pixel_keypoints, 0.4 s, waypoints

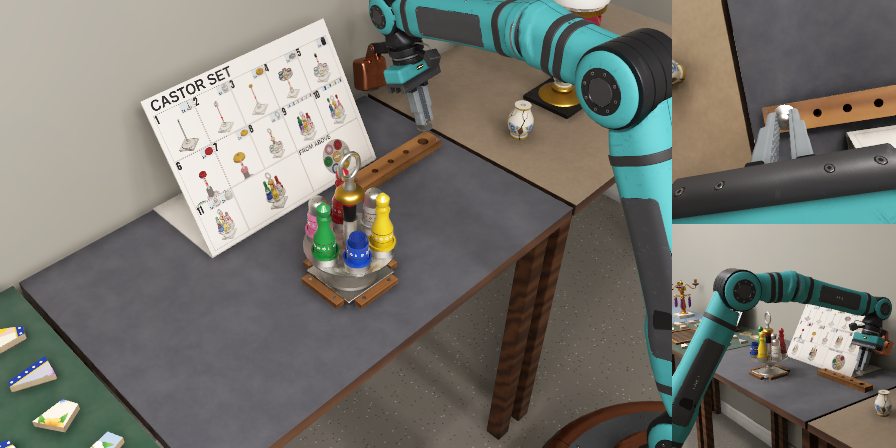R 178 -217 1642, 28 87 41, -70 48 -53, 13. Camera 1009, -2 -75 -66

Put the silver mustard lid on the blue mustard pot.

R576228388596318391587327392
